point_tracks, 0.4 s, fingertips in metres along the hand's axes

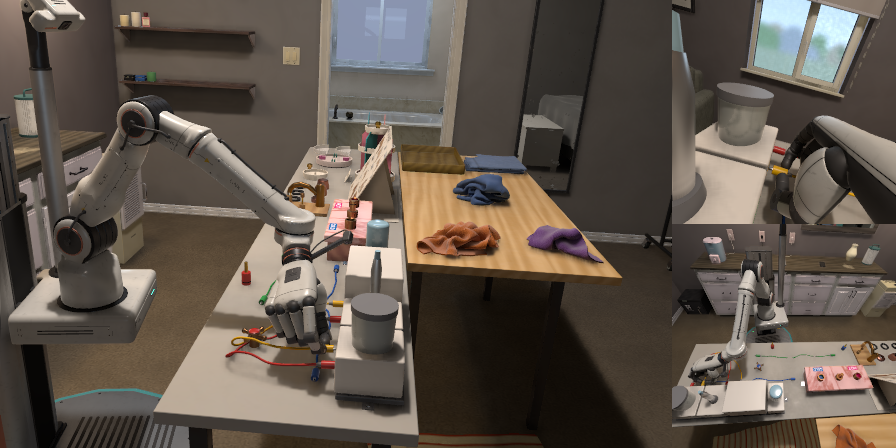R -26 256 1150, 29 96 0, -22 6 -97, 0, tips 26 51 154, 26 81 157, 9 64 88, -14 61 79, -32 60 72. Base. Camera 672, 4 -94 -34
0: (304.4, 294.2, 1.150)
1: (323.2, 350.8, 1.160)
2: (320.8, 353.6, 1.140)
3 thumb: (0.026, 0.051, 0.154)
4 index: (0.026, 0.081, 0.157)
5 middle: (0.009, 0.064, 0.088)
6 ring: (-0.014, 0.061, 0.079)
7 little: (-0.032, 0.060, 0.072)
base: (0.000, 0.000, 0.000)

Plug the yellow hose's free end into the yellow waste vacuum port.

0: (306.4, 294.9, 1.149)
1: (325.1, 351.5, 1.159)
2: (322.6, 354.5, 1.139)
3 thumb: (0.026, 0.060, 0.150)
4 index: (0.028, 0.072, 0.153)
5 middle: (0.009, 0.064, 0.089)
6 ring: (-0.014, 0.062, 0.079)
7 little: (-0.031, 0.060, 0.072)
